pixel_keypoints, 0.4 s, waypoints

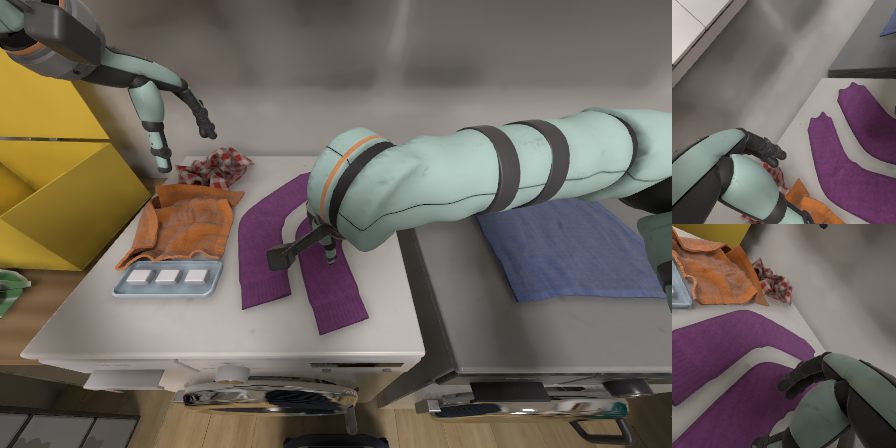R -20 30 359, 0 68 74, -33 -69 64, 50, tips 12 8 104, 18 70 105, 4 71 105. L -194 -102 292, 0 68 73, -23 71 -66, 75, tips 13 3 105, 18 -84 106, 3 -84 105. Base. Head 0 30. Camera 460, 0 -68 -74

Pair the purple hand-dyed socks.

R462445494478562491466509500t500500500i500500500 L353275806369426758405384698t500497499i500505499m500506500 B500500500
